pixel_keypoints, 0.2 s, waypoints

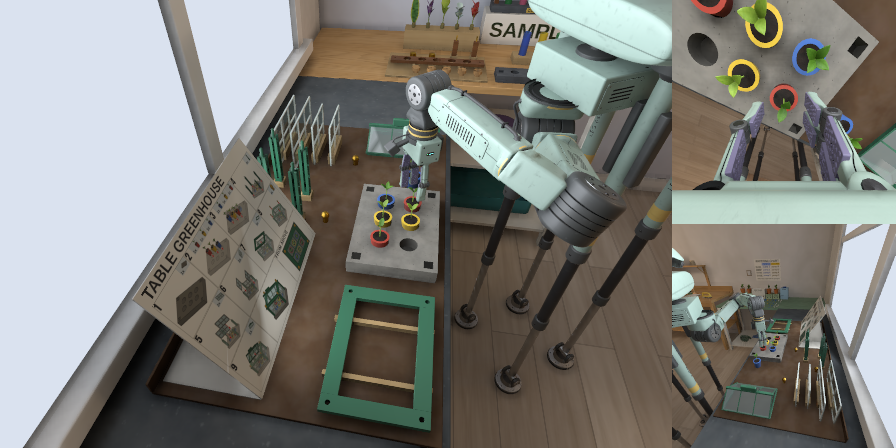R 190 -90 1012, 2 72 69, -33 -65 69, 51. Base. Camera 750, -2 -72 -69

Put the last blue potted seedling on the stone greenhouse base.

R585341478589420482571397480 B500500500
